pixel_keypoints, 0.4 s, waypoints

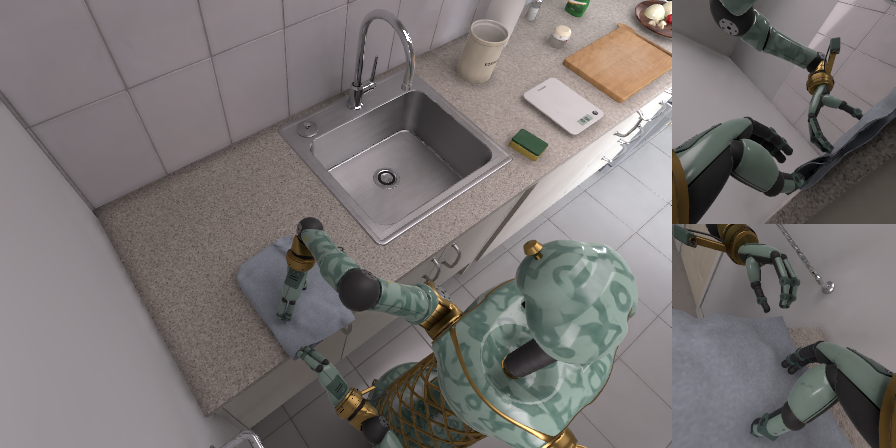R -96 183 988, -6 52 85, -44 75 -49, 71, tips 13 -2 104, 18 81 105, 4 81 105. L -64 288 907, -69 -26 67, 32 72 62, 25, tips 12 -20 105, 18 -58 105, 3 -58 105. Camera 1867, 5 -52 -85

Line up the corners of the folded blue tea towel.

R457582496467591495450636499t500501501i500500500m499500501 L508738503471702500465688504t500500500i500500500m500499500
